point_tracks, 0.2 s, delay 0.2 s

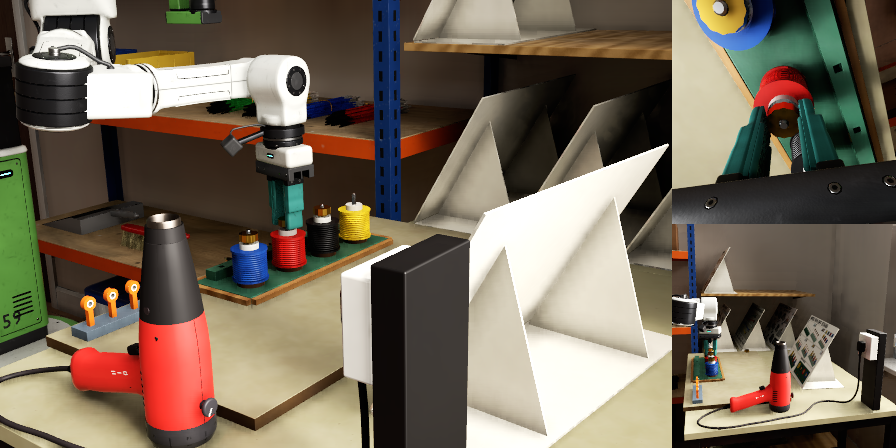R -79 -9 1372, 3 96 28, -61 -20 76, 28. Base. Camera 484, -3 -96 -28
0: (282.2, 144.7, 1.338)
1: (294.6, 220.5, 1.353)
2: (277.7, 214.7, 1.390)
base: (0.000, 0.000, 0.000)

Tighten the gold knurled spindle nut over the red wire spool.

0: (281.8, 145.1, 1.337)
1: (283.6, 219.6, 1.362)
2: (287.5, 216.2, 1.381)
